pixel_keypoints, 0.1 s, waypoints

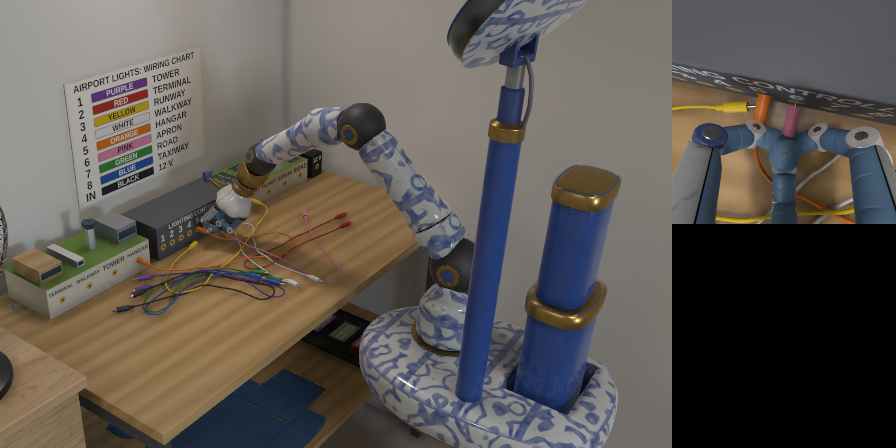R -298 21 1958, -51 68 52, 72 0 70, 10, tips 0 -8 130, 6 10 128, 18 -10 96. Base. Camera 960, 4 -89 -46

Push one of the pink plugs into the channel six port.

R398459502373510503381510500t500501500i502495500m499500500 B500500500
